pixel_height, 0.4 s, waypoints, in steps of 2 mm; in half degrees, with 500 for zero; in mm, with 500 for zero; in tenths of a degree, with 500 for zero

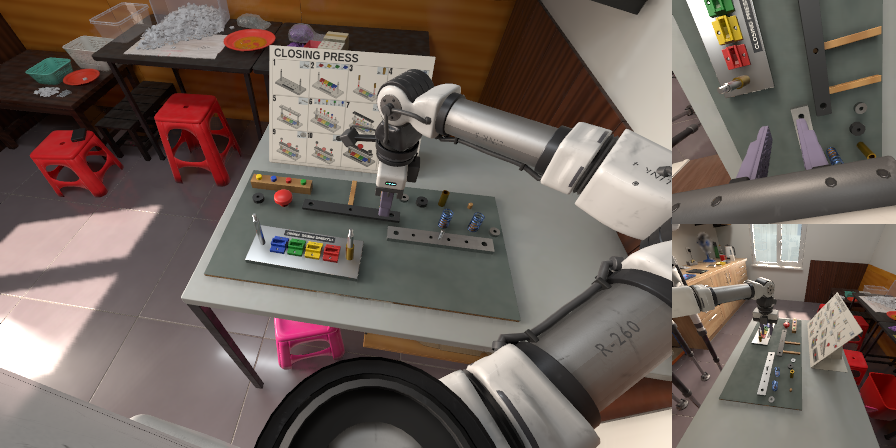R 99 468 429, -1 100 0, 19 0 98, 31. Base. Camera 1414, 0 78 63, 100 0 0

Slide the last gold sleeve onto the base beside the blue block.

R439180458500500500500 B500500500
